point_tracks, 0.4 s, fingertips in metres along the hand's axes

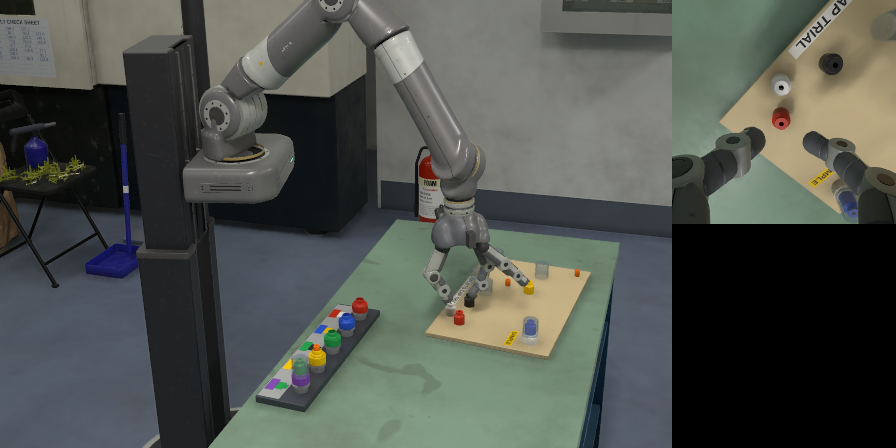R 253 136 1838, 7 92 38, 96 -16 23, 34, tips 0 -29 176, 30 122 159, 0 28 178, -30 125 157. Base. Camera 1718, -3 -93 -37
0: (458.6, 235.6, 1.792)
1: (447.1, 292.1, 1.832)
2: (471.8, 287.3, 1.844)
3 thumb: (0.000, -0.029, 0.176)
4 index: (0.030, 0.122, 0.159)
5 middle: (0.000, 0.028, 0.178)
6 ring: (-0.030, 0.125, 0.157)
base: (0.000, 0.000, 0.000)

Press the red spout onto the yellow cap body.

0: (458.3, 251.8, 1.805)
1: (447.2, 307.6, 1.845)
2: (471.2, 302.8, 1.857)
3 thumb: (0.000, -0.028, 0.176)
4 index: (0.030, 0.125, 0.157)
5 middle: (0.000, 0.027, 0.178)
6 ring: (-0.030, 0.124, 0.157)
